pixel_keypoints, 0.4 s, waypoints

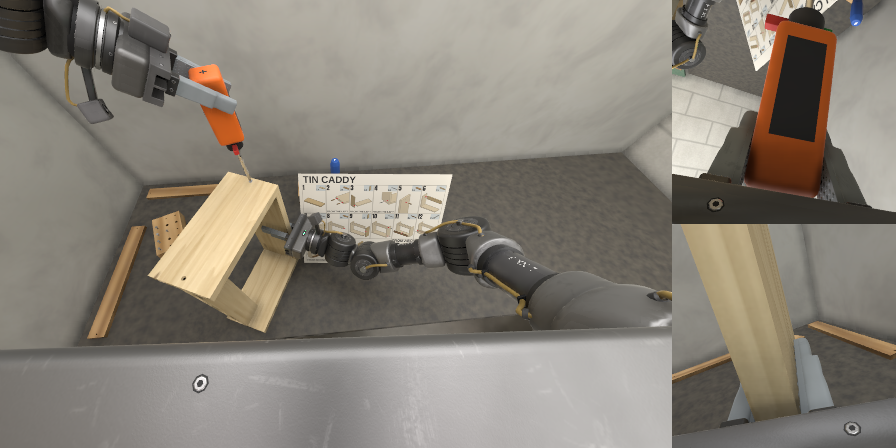R -186 4 679, -95 -30 12, 32 -80 51, 18. L -168 -194 369, 71 10 69, -37 -79 49, 42. Base. Camera 763, 0 -53 -85

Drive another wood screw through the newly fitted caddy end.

R472521501431505507434497495 L305204521401218458412251497 B500500500
